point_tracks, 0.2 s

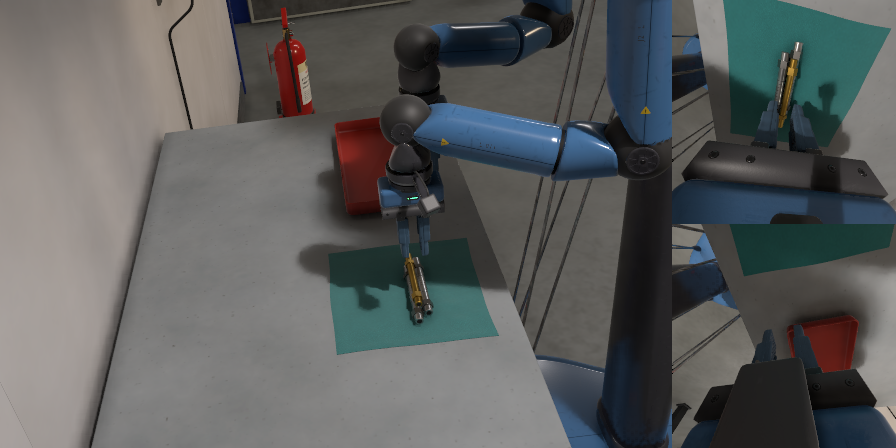R 156 -106 1406, 11 82 57, -99 13 1, 27. L 125 34 1251, 11 81 57, -99 12 2, 20. Base. Camera 847, -11 -82 -57
0: (418.8, 103.2, 1.338)
1: (435.5, 162.0, 1.406)
2: (409.2, 165.4, 1.406)
10: (409.0, 180.8, 1.183)
11: (400.8, 246.0, 1.251)
12: (425.5, 242.9, 1.251)
base: (0.000, 0.000, 0.000)

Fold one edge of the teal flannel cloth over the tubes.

0: (421.7, 106.8, 1.337)
1: (437.6, 165.4, 1.405)
2: (411.5, 169.2, 1.404)
10: (413.3, 184.5, 1.179)
11: (403.5, 249.5, 1.248)
12: (430.9, 246.9, 1.246)
